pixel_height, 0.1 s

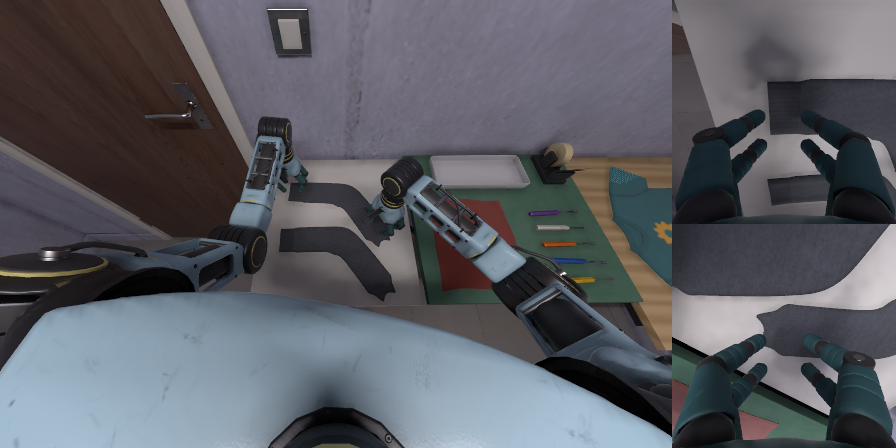R 137 604 298, -1 100 1, -59 -1 81, 37, tips 19 -26 131, 19 27 132, -19 27 132, -19 -27 132. L -146 621 450, 2 100 -1, 100 -2 -4, 36, tips 19 25 131, 19 -27 131, -19 -27 132, -19 27 131. Base. Camera 799, 0 90 44, 100 0 0

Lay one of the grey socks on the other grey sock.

R377227160501509500475t500514495i500479493m500479493r500521493 L293186154501499500484t500491498i500513497m500513497r500487497 B500500500
